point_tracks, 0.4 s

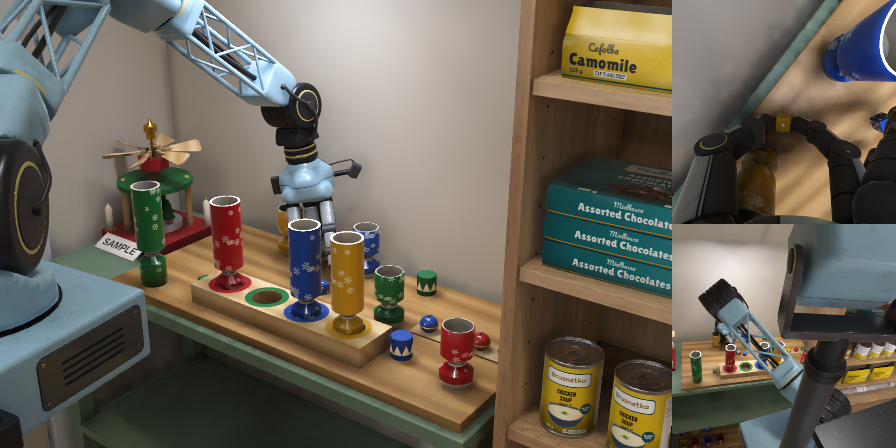R -28 44 1678, 19 92 34, -2 35 -93, 20, tips 0 -24 176, 30 125 157, 0 19 178, -30 124 157. Camera 717, -1 -93 -38
0: (307.6, 187.0, 1.637)
1: (320.6, 242.5, 1.697)
2: (319.8, 250.6, 1.659)
3: (0.000, -0.024, 0.176)
4: (0.030, 0.125, 0.157)
5: (0.000, 0.019, 0.178)
6: (-0.030, 0.124, 0.157)

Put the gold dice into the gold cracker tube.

0: (307.5, 187.2, 1.637)
1: (320.3, 244.7, 1.688)
2: (319.9, 248.9, 1.668)
3: (0.000, -0.016, 0.173)
4: (0.030, 0.117, 0.164)
5: (0.000, 0.007, 0.174)
6: (-0.030, 0.114, 0.166)
